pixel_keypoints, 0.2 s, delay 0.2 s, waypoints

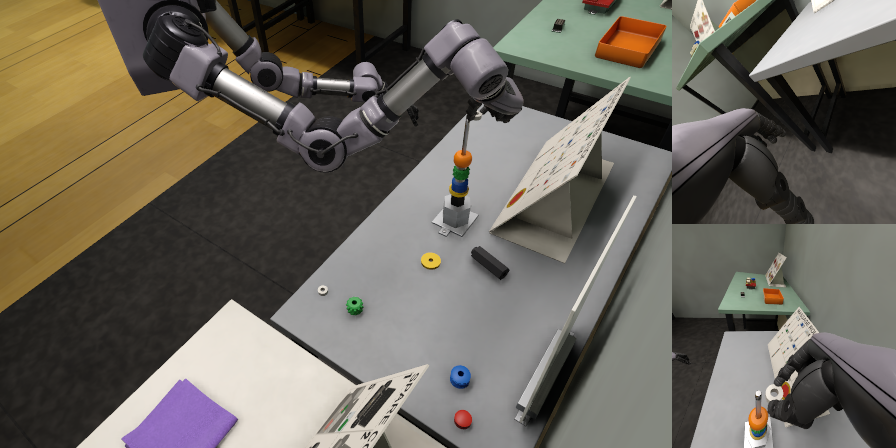R 305 -232 1047, -14 36 92, 92 -29 25, 11, tips 16 24 125, 21 57 126, 5 44 65, -12 42 58, -28 40 52. L 214 -341 1713, 8 68 73, -97 21 -8, 96, tips 15 12 123, 26 -105 124, 5 -106 125, -16 -106 122, -40 -102 103. Base. Camera 1705, -8 -68 -73

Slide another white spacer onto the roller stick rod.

R668280502638335503647331501t502507499i499492498m500499502r500500502l500500501 L561305500 B500500500
